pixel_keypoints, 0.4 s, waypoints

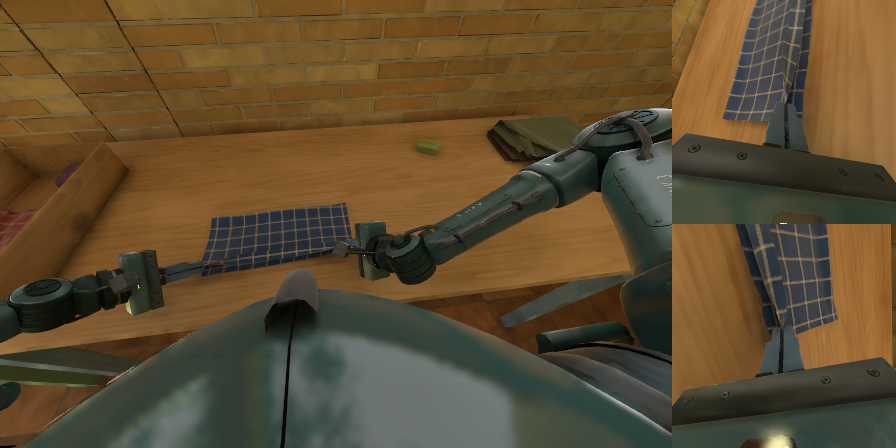R 37 49 540, -37 -2 93, -11 -99 -7, 2. L -313 97 503, 59 -12 80, 10 99 7, 2. Base. Head -8 52. Camera 492, 0 -61 -79

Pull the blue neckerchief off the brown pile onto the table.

R537537508514535509513526512 L295588498364575509363557511 B500500500
